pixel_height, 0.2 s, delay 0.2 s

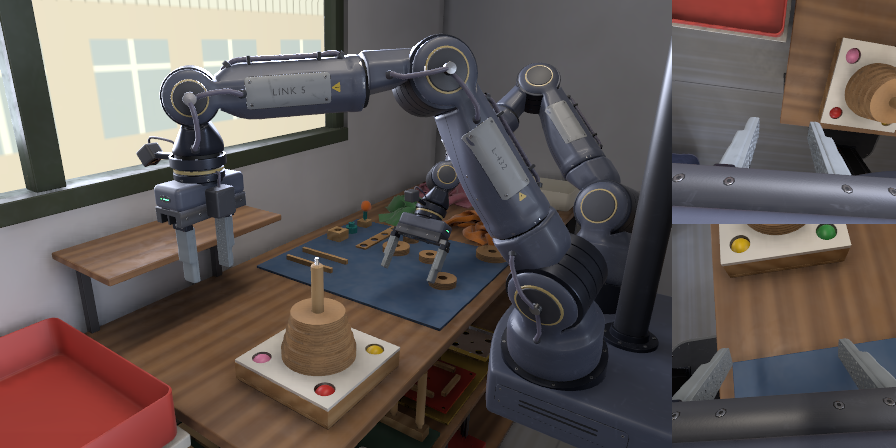R 158 474 1028, -38 82 -43, -75 0 66, 110. L -173 282 631, 1 100 0, 56 -1 83, 50. Base. Camera 591, 0 34 94, 100 0 0

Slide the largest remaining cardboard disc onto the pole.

R432260104500502500500 L209263309500500500500 B500500500
